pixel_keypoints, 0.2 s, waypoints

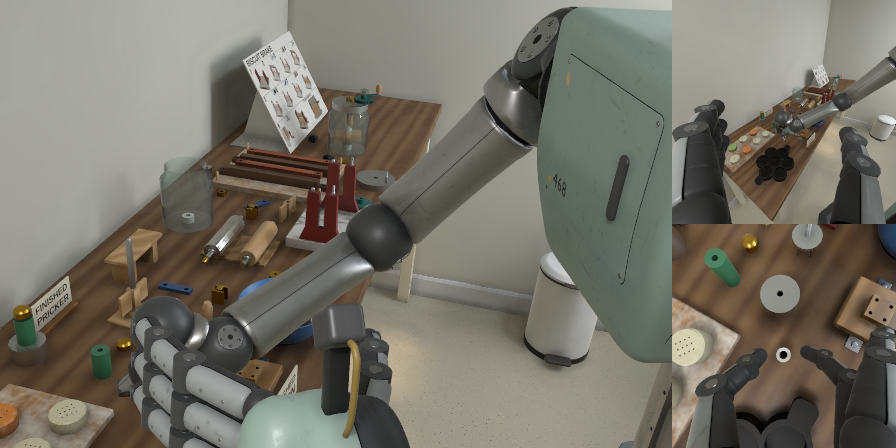R -261 251 1046, -20 53 82, 95 -10 30, 38, tips 0 -29 145, 23 98 134, 0 27 146, -23 98 133. L -46 86 447, -37 -34 86, 92 -1 39, 126, tips 0 76 145, 23 -74 147, 0 -74 147, -23 -74 147. Base. Camera 792, 6 -88 -47

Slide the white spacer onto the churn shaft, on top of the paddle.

R326730511306776509348765510t500500500i500505496m500500500r500502499 L497870499 B500499500
